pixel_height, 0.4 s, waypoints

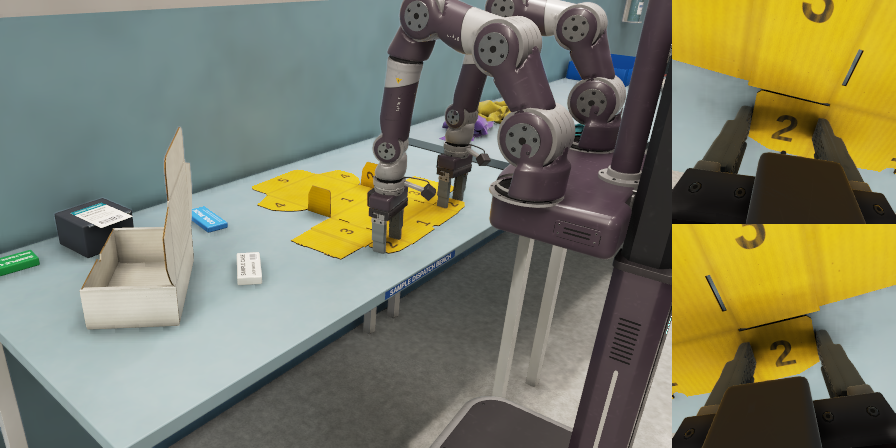R 318 586 1451, -2 100 -4, 66 4 75, 66. L 131 586 1198, 3 100 4, 53 -5 85, 67. Base. Camera 601, 1 42 91, 100 -3 0

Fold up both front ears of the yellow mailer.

R447193030490498481496 L388231030484501485497 B500500500
